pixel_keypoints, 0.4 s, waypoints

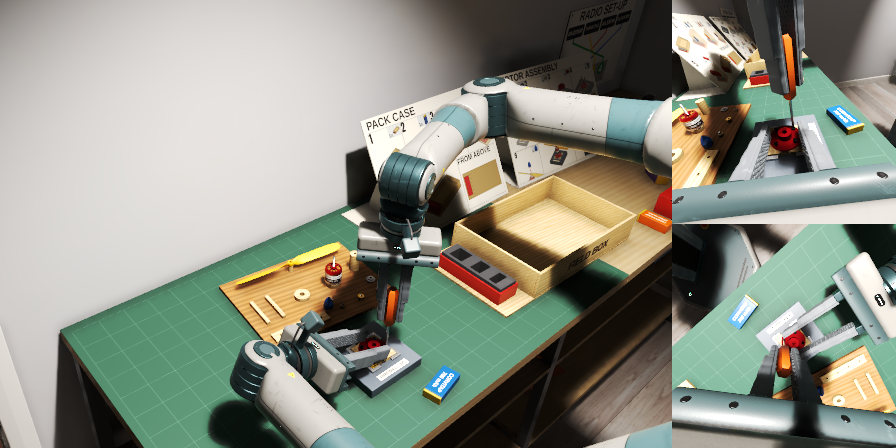R 92 150 1068, -5 83 55, -99 -9 5, 20. L 63 212 1107, 68 -1 73, 66 44 -61, 45. Base. Camera 835, 5 -83 -56

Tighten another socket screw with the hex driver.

R560546501558629503547631498 L487694501547694501522663501 B500500500
